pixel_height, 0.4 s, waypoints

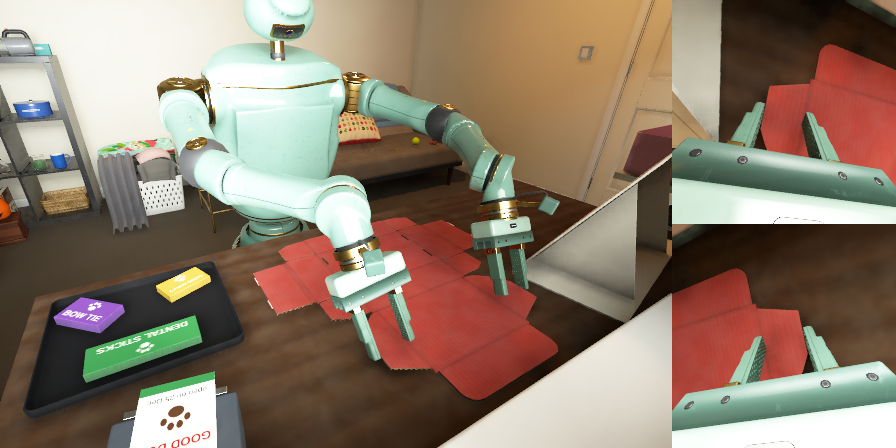R 80 382 380, 34 86 -38, -87 14 -47, 50. L 318 382 513, 14 85 -51, -87 -15 -48, 50. Base. Camera 404, 0 45 89, 100 0 0

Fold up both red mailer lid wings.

R400317054510485478486 L506271056486514521486 B500500500
